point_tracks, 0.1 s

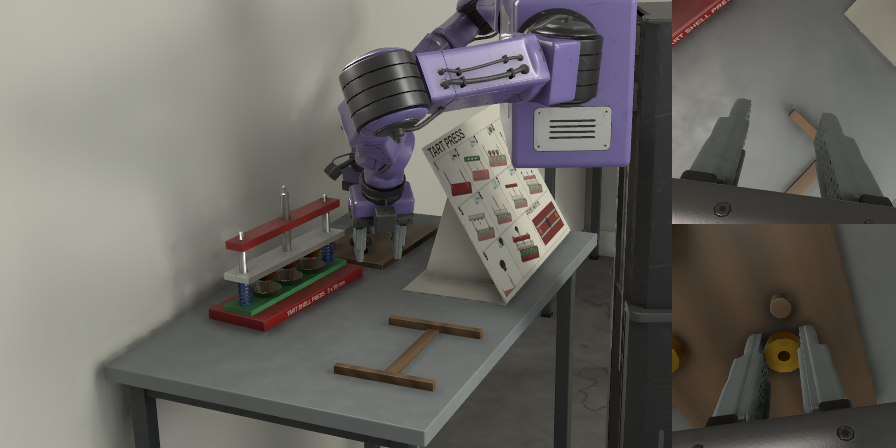R 66 3 2272, 4 95 30, -75 -17 63, 25. L 68 41 1799, -2 74 67, 99 -8 12, 50. Base. Camera 723, -4 -95 -30
0: (366.1, 167.5, 2.236)
1: (376.4, 226.6, 2.258)
2: (359.2, 222.8, 2.286)
10: (380.9, 192.0, 1.718)
11: (398.5, 246.8, 1.803)
12: (355.6, 250.3, 1.795)
base: (0.000, 0.000, 0.000)

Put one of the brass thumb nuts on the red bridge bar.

0: (366.1, 167.0, 2.236)
1: (371.5, 225.1, 2.266)
2: (363.9, 223.4, 2.278)
10: (380.9, 192.1, 1.718)
11: (398.4, 246.9, 1.803)
12: (355.5, 250.3, 1.795)
